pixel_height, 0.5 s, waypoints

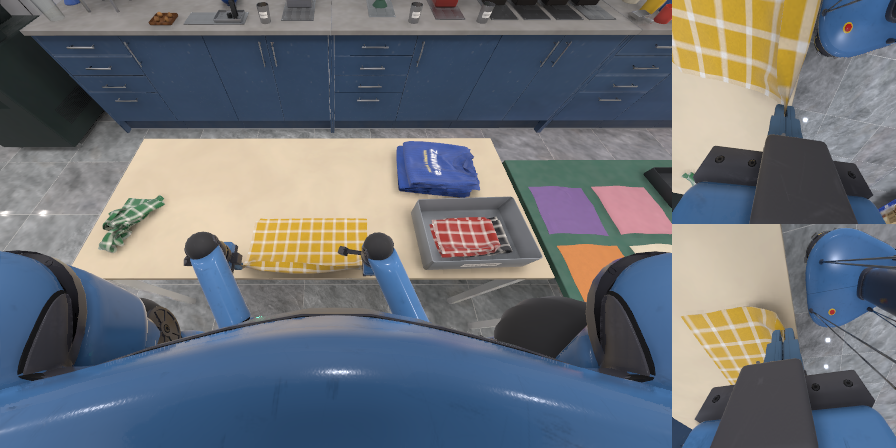R 106 753 235, 0 100 8, -1 8 -100, 6. L -342 755 238, -1 100 8, -1 8 -100, 3. Base. Head 0 62. Camera 863, 0 88 47, 100 0 0

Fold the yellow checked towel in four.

R365236134490500500494 L241239118485500500501
